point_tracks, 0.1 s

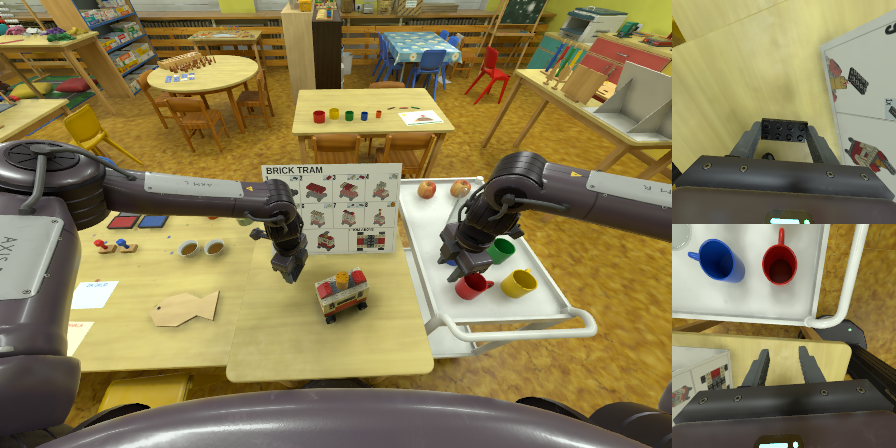R 282 114 569, 0 64 77, 19 75 -63, 41. L -122 136 672, 0 63 77, 37 -72 59, 63. Base. Head -1 50. Camera 668, 0 -64 -77
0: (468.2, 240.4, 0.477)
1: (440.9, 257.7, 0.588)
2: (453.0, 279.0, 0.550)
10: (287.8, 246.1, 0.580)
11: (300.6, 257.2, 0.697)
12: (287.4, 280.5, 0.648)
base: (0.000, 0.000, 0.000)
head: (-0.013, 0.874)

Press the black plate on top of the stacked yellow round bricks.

0: (468.3, 240.4, 0.476)
1: (441.0, 257.7, 0.588)
2: (453.1, 279.0, 0.549)
10: (292.5, 238.9, 0.538)
11: (302.6, 252.9, 0.654)
12: (294.3, 275.5, 0.608)
